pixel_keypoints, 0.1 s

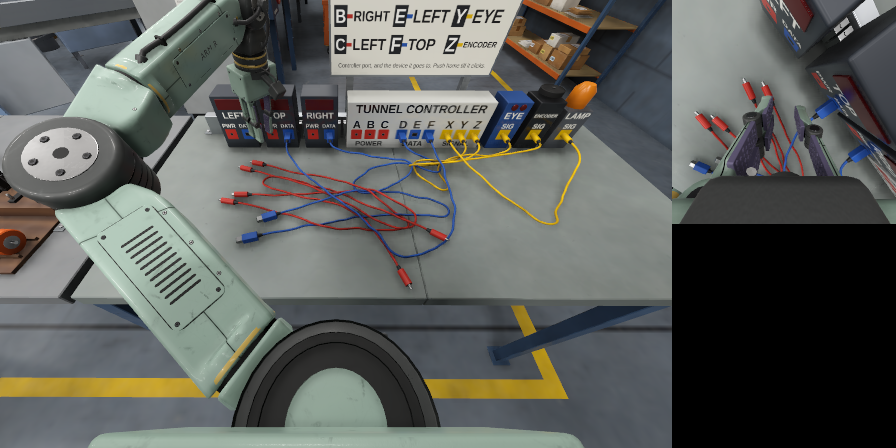R -184 -237 606, -11 54 83, 64 -60 48, 27. Base. Head 0 52. Camera 429, 0 -62 -78

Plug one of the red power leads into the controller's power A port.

R411292514414374504425359511 B500500500
